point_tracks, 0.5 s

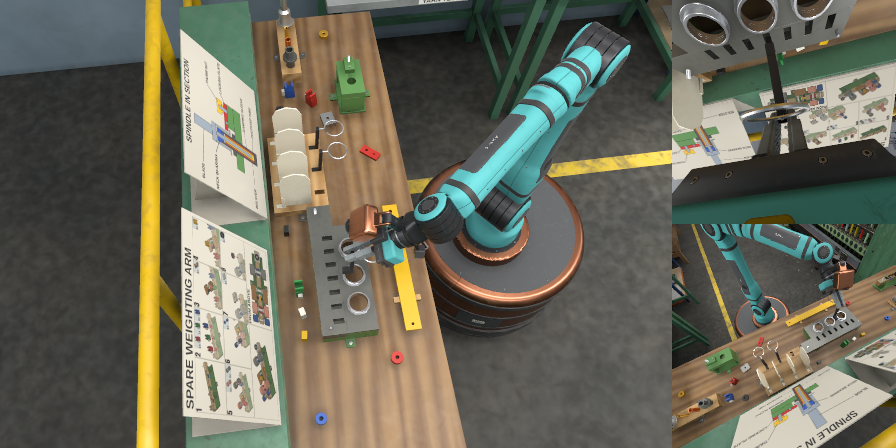R 33 67 1305, -81 35 46, 13 89 -44, 11. Camera 2227, 0 -45 -89
0: (394.9, 234.6, 1.249)
1: (348.4, 246.5, 1.312)
2: (350.3, 258.8, 1.298)

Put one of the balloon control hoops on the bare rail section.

0: (382.4, 270.6, 1.244)
1: (336.9, 283.4, 1.304)
2: (338.1, 291.6, 1.296)
